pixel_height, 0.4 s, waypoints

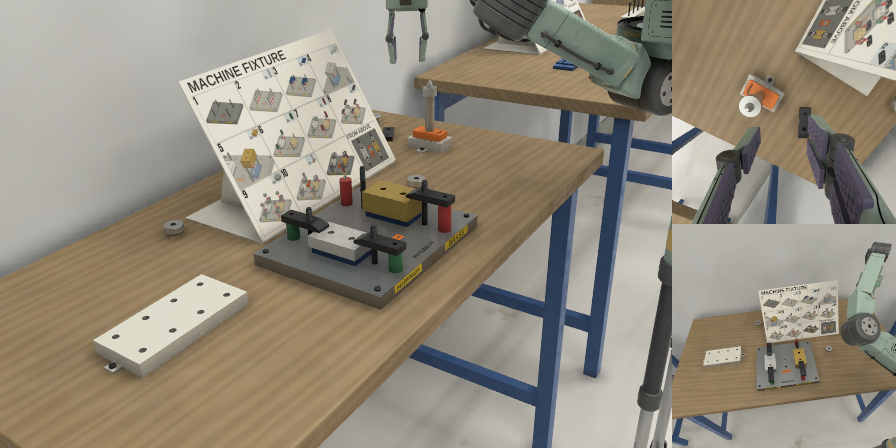R 129 375 1514, 0 100 0, -99 0 13, 48. Base. Camera 581, -3 45 89, 100 6 0

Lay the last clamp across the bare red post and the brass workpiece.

R407051206 B501467490
